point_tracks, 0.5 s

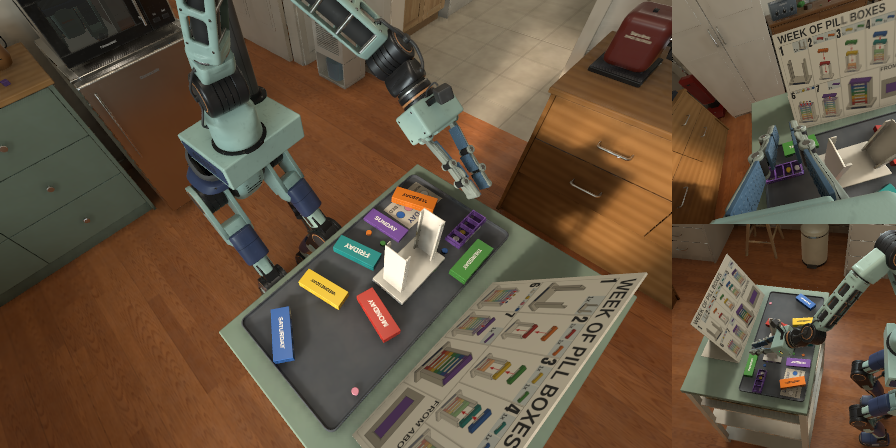R 259 -76 644, 58 81 9, -75 58 -32, 22. Camera 717, -9 -57 -82
0: (438.1, 128.5, 0.633)
1: (480.6, 176.1, 0.651)
2: (466.8, 188.2, 0.638)

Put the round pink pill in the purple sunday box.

0: (407.4, 159.2, 0.578)
1: (450.0, 216.1, 0.590)
2: (431.2, 227.9, 0.579)
